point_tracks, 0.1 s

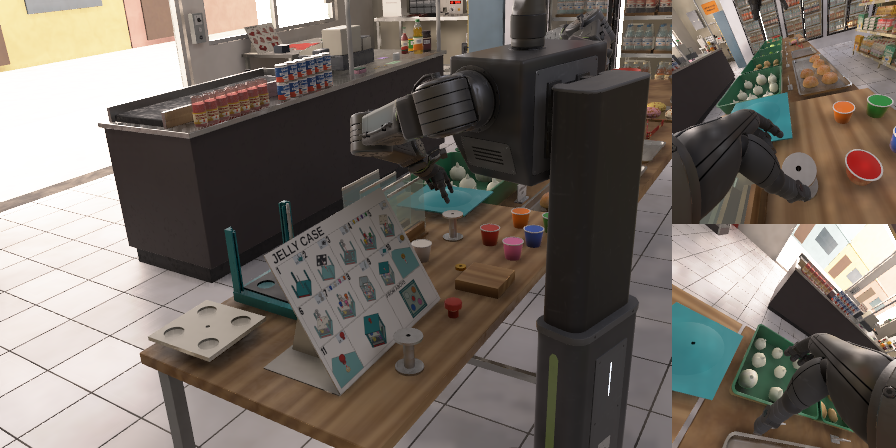R 513 -357 2054, 8 93 36, -62 -24 74, 81, tips 13 -10 103, 18 89 104, 3 90 105, -11 90 102, -24 88 86. L 316 -83 1835, 49 85 20, -29 37 -88, 49, tips 13 3 104, 12 -81 106, 5 -36 62, -8 -34 56, -18 -33 50. Base. Camera 763, -8 -93 -37
0: (499.0, 70.5, 2.011)
1: (511.8, 111.0, 2.017)
2: (485.8, 107.5, 2.092)
3: (0.013, -0.010, 0.103)
4: (0.018, 0.089, 0.104)
5: (0.003, 0.090, 0.105)
6: (-0.011, 0.090, 0.102)
7: (-0.024, 0.088, 0.086)
10: (428.2, 156.2, 1.811)
11: (446.1, 197.6, 1.804)
12: (449.5, 189.4, 1.865)
13: (0.013, 0.003, 0.104)
14: (0.012, -0.081, 0.106)
15: (0.005, -0.036, 0.062)
16: (-0.008, -0.034, 0.056)
17: (-0.018, -0.033, 0.050)
base: (0.000, 0.000, 0.000)

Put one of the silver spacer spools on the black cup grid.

0: (498.9, 70.5, 2.010)
1: (511.8, 111.0, 2.017)
2: (485.8, 107.6, 2.092)
10: (430.5, 160.4, 1.819)
11: (449.4, 201.2, 1.812)
12: (452.2, 192.9, 1.874)
13: (0.013, 0.003, 0.105)
14: (0.012, -0.082, 0.106)
15: (0.006, -0.036, 0.063)
16: (-0.008, -0.033, 0.056)
